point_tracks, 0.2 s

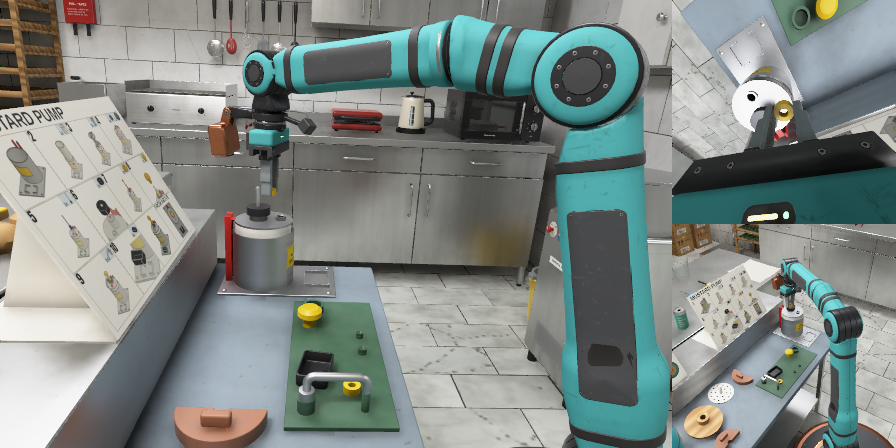R -136 -74 965, -5 95 30, -21 29 -94, 25. Camera 469, 5 -95 -31
0: (269.1, 127.8, 0.928)
1: (272.3, 184.7, 0.986)
2: (264.9, 189.4, 0.944)

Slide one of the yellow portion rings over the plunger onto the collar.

0: (261.3, 110.1, 0.954)
1: (262.7, 166.6, 1.010)
2: (259.5, 170.3, 0.971)
